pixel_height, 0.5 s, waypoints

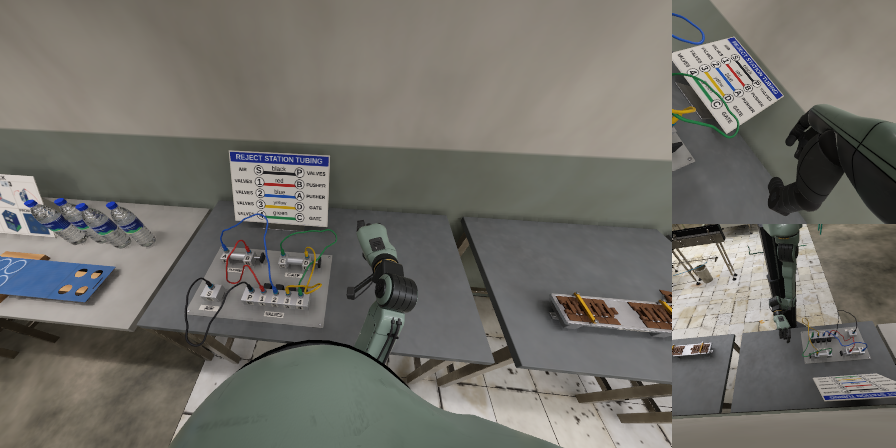R 99 573 435, 9 82 56, -24 -53 81, 38, tips 20 17 139, 20 96 140, 8 52 89, -14 49 79. Base. Head -15 48. Camera 812, 0 74 67, 100 0 0

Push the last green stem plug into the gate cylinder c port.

R388254224512549523501t500500500i500499500m500500500r500500500 B500500500
